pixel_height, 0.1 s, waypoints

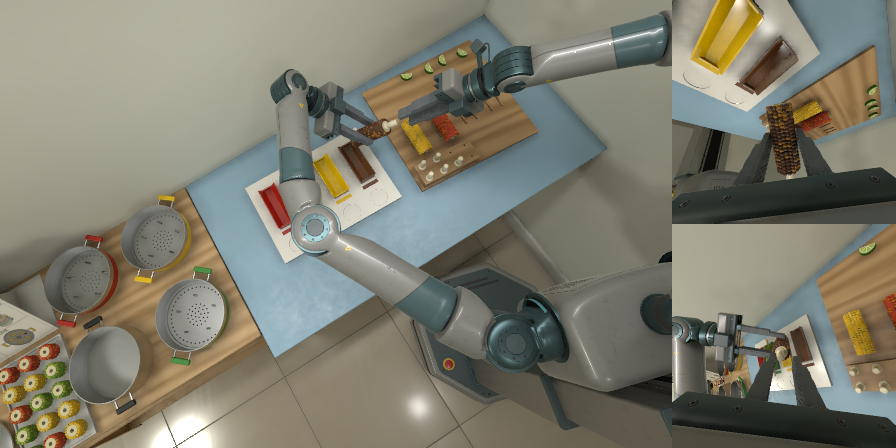R 126 822 492, -70 71 6, 71 70 -3, 30. L 27 904 498, 71 71 -6, 10 -2 99, 45. Base. Camera 1086, -7 96 26, 100 7 0

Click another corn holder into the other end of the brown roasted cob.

R421122241498499484500 L367131182527527498488 B500500500
